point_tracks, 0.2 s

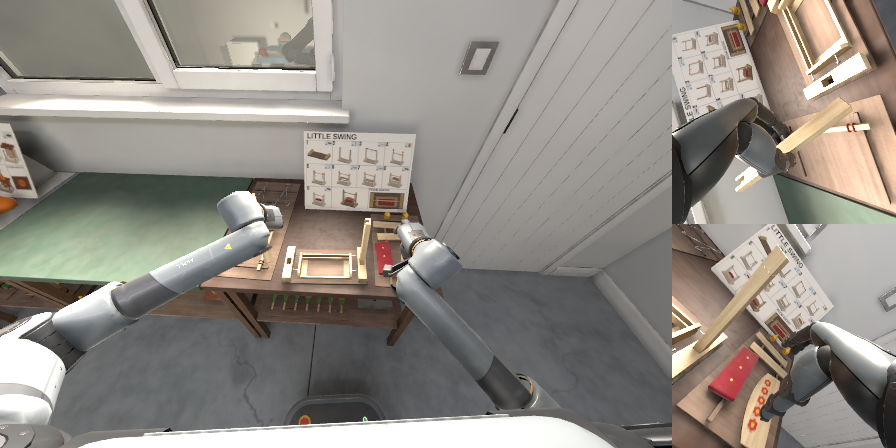R 195 68 645, 16 44 88, -7 -89 45, 94, tips 17 -8 123, 29 102 125, 6 102 125, -13 40 66. L -228 12 681, -59 20 78, -77 16 -62, 17, tips 17 -29 123, 25 -63 125, 6 -62 125, -13 -42 57. Base. Camera 1416, 0 -67 -74
0: (408.4, 229.2, 0.539)
1: (407.1, 265.7, 0.619)
2: (398.9, 228.7, 0.671)
3: (0.017, -0.008, 0.123)
4: (0.029, 0.102, 0.125)
5: (0.006, 0.102, 0.125)
6: (-0.013, 0.040, 0.066)
10: (275.0, 218.7, 0.587)
11: (253.8, 228.1, 0.670)
12: (265.7, 226.0, 0.693)
13: (0.017, -0.029, 0.123)
14: (0.025, -0.063, 0.125)
15: (0.006, -0.062, 0.125)
16: (-0.013, -0.042, 0.057)
base: (0.000, 0.000, 0.000)

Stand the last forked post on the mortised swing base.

0: (408.4, 229.2, 0.539)
1: (407.1, 265.6, 0.620)
2: (398.9, 228.7, 0.671)
3: (0.017, -0.009, 0.124)
4: (0.028, 0.101, 0.125)
6: (-0.013, 0.041, 0.067)
10: (289.2, 221.5, 0.579)
11: (261.2, 226.5, 0.651)
12: (267.8, 224.4, 0.667)
13: (0.018, -0.044, 0.119)
14: (0.024, -0.055, 0.123)
15: (0.006, -0.054, 0.122)
16: (-0.013, -0.041, 0.057)
